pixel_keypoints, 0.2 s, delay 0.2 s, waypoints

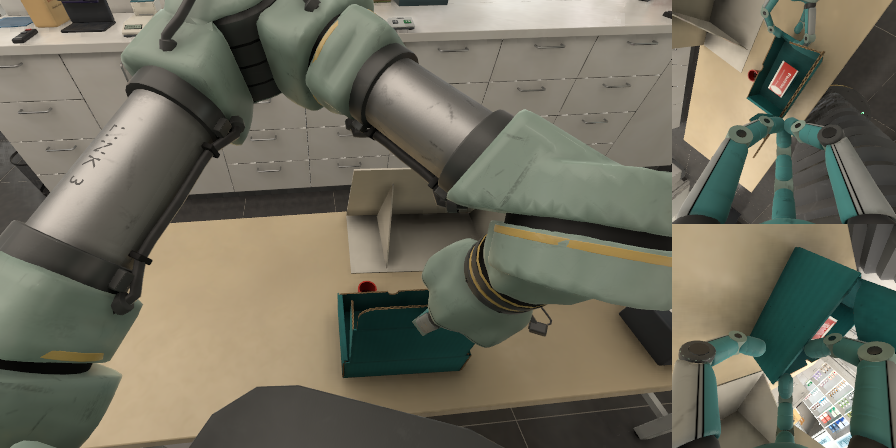R 221 160 631, -72 52 46, -69 -47 -55, 46, tips 0 -30 133, 26 18 132, -26 17 132. L 122 102 387, -3 42 91, 90 41 -16, 0, tips 0 8 147, 7 -3 147, -6 -3 147. Base. Camera 623, 0 -70 -71

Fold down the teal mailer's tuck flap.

R670586507619633505604619511t500501500i499494501m498496502 L630529592603599554587588555t500496498i496502498m505503497 B500501500
